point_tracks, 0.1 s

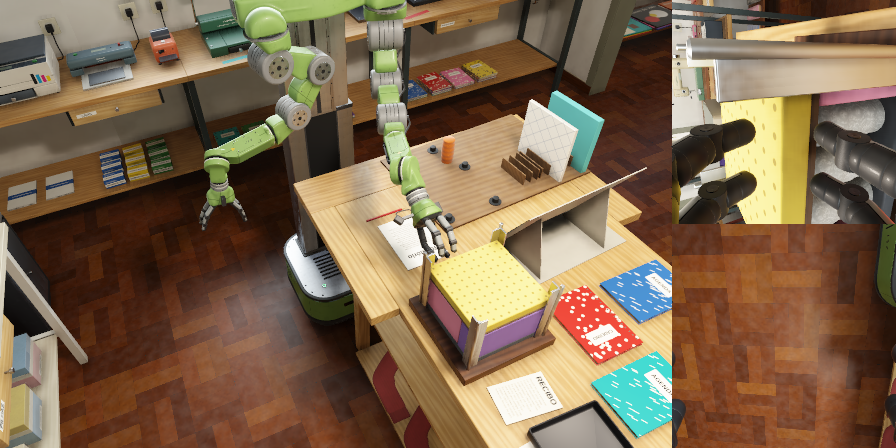R -407 -14 1845, -6 76 65, 91 -22 34, 126, tips 18 -74 147, 18 74 147, -18 74 147, -18 -74 147. L 284 75 1349, 37 89 -27, -13 34 93, 35, tips 18 25 146, 18 -25 146, -18 -25 147, -18 25 147. Base. Camera 2070, -6 -71 -70
0: (219.4, 192.6, 1.768)
1: (202.1, 223.5, 1.820)
2: (242.1, 214.8, 1.870)
3: (0.018, -0.074, 0.147)
4: (0.018, 0.074, 0.147)
5: (-0.018, 0.074, 0.147)
6: (-0.018, -0.074, 0.147)
10: (423.4, 211.3, 1.382)
11: (439.1, 254.3, 1.375)
12: (445.8, 248.4, 1.324)
13: (0.018, 0.025, 0.146)
14: (0.018, -0.025, 0.146)
15: (-0.018, -0.025, 0.147)
16: (-0.018, 0.025, 0.147)
base: (0.000, 0.000, 0.000)

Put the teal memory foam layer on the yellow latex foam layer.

0: (219.5, 192.4, 1.768)
1: (202.0, 223.4, 1.821)
2: (242.1, 214.7, 1.870)
10: (421.6, 198.7, 1.392)
11: (435.9, 241.7, 1.387)
12: (443.5, 235.3, 1.335)
13: (0.018, 0.026, 0.146)
14: (0.018, -0.026, 0.146)
16: (-0.018, 0.026, 0.147)
